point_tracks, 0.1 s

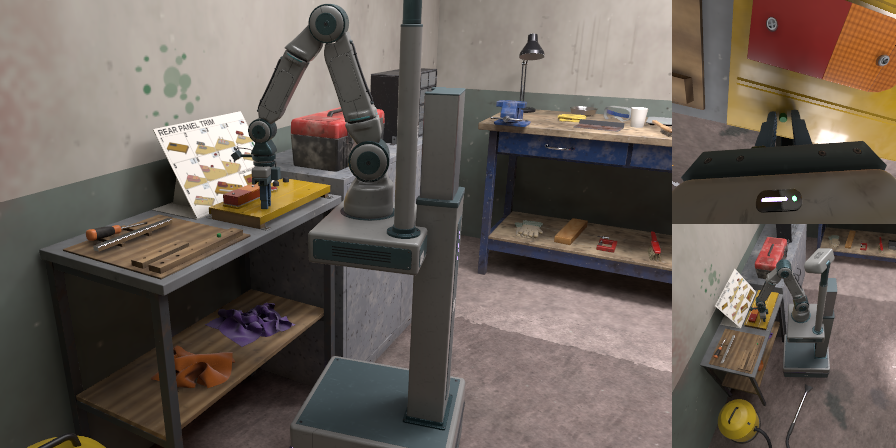R -211 -61 1785, 0 94 33, 17 -32 93, 21. Base. Camera 1433, 0 -94 -33
0: (263.2, 163.8, 1.746)
1: (263.1, 204.6, 1.766)
2: (266.8, 200.7, 1.804)
base: (0.000, 0.000, 0.000)

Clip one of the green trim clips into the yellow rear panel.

0: (263.2, 163.9, 1.746)
1: (262.9, 205.0, 1.764)
2: (267.1, 200.6, 1.806)
